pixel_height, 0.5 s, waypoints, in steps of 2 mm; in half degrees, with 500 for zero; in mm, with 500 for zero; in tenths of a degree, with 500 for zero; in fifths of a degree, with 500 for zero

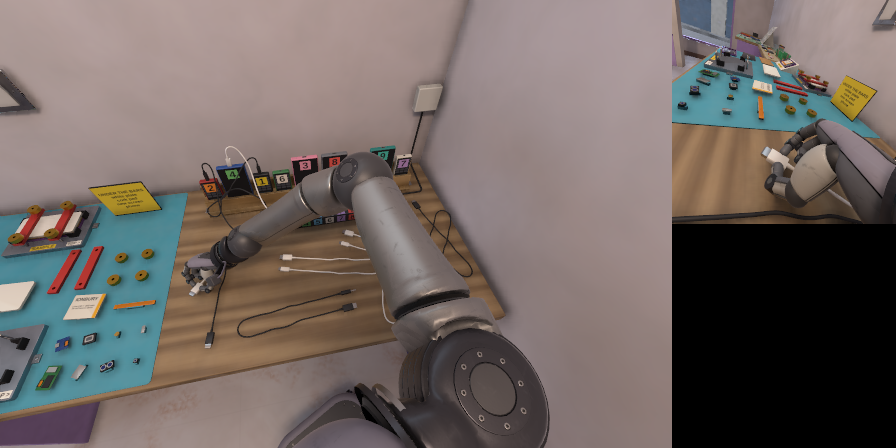R -330 608 278, -28 86 -42, -90 -9 42, 5, tips 15 26 90, 15 50 92, 6 38 53, -8 35 48. Base. Head -35 52. Camera 1483, 0 79 61, 100 0 0

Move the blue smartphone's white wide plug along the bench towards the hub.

R212290443500480498495t500504498i501496498m500500501r500501499 B500500500 E501500
